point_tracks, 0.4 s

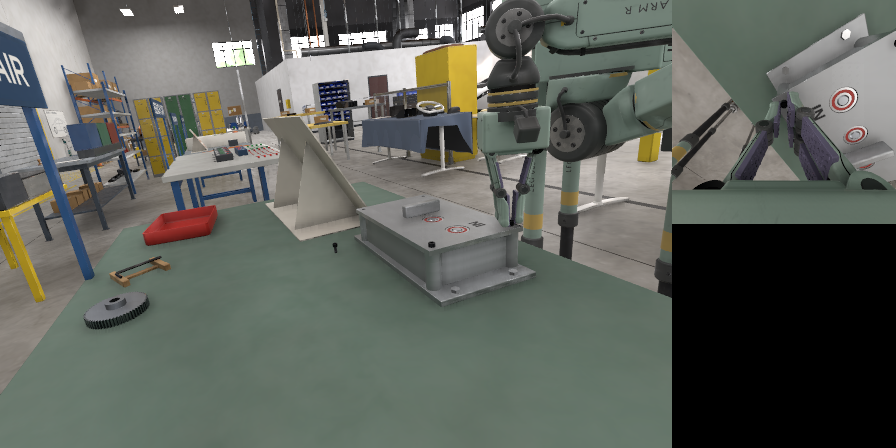R 260 -19 558, 12 95 30, -98 6 21, 8. Base. Camera 1139, -12 -94 -30
0: (510.5, 128.6, 0.522)
1: (518.8, 209.9, 0.555)
2: (498.9, 211.0, 0.561)
base: (0.000, 0.000, 0.000)

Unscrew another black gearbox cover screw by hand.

0: (507.4, 129.7, 0.522)
1: (513.0, 208.4, 0.568)
2: (498.3, 214.8, 0.548)
